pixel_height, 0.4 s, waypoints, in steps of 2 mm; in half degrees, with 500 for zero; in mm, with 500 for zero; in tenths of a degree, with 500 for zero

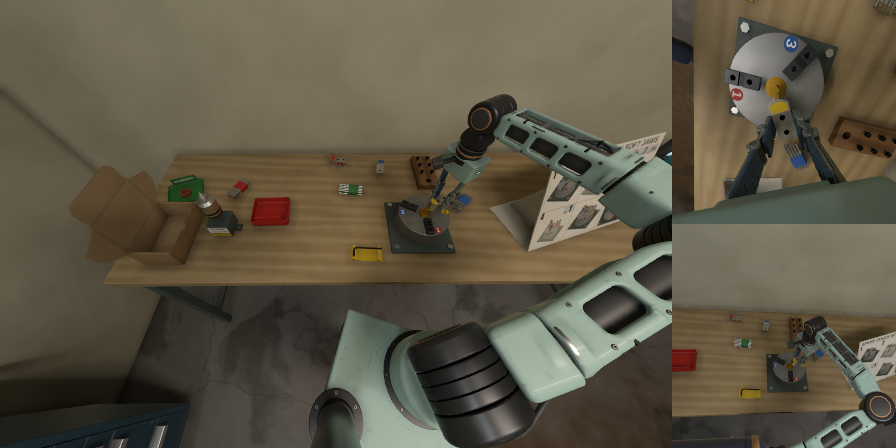R 333 552 456, 0 100 0, -51 1 86, 30. Base. Camera 1517, 0 84 55, 100 0 0

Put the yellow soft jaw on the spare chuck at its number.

R439198481500500500512
